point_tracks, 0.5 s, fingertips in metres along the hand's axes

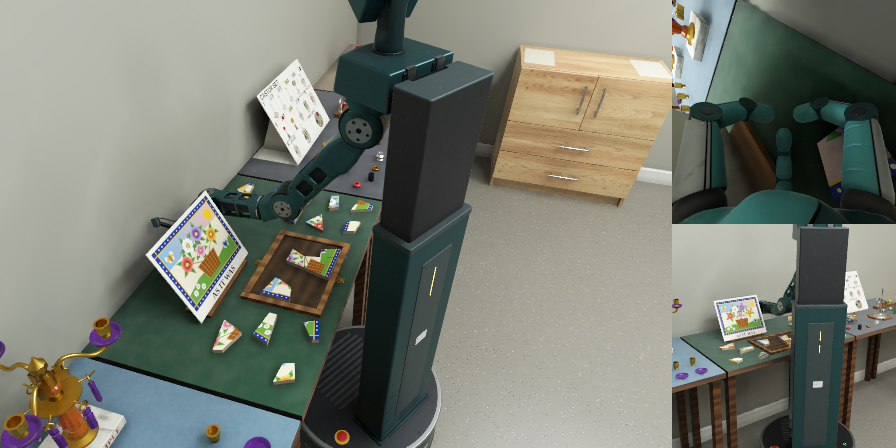R -450 137 1306, -28 95 -15, 14 19 97, 26, tips 0 -21 136, 18 10 137, -18 11 136. Base. Camera 952, 2 -79 -62
0: (187.6, 231.2, 1.324)
1: (169.4, 271.4, 1.284)
2: (177.2, 272.9, 1.328)
3 thumb: (0.000, -0.021, 0.136)
4 index: (0.018, 0.010, 0.137)
5 middle: (-0.018, 0.011, 0.136)
base: (0.000, 0.000, 0.000)

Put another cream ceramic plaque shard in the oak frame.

0: (189.5, 231.4, 1.337)
1: (171.6, 271.2, 1.297)
2: (179.2, 272.7, 1.342)
4 index: (0.018, 0.010, 0.136)
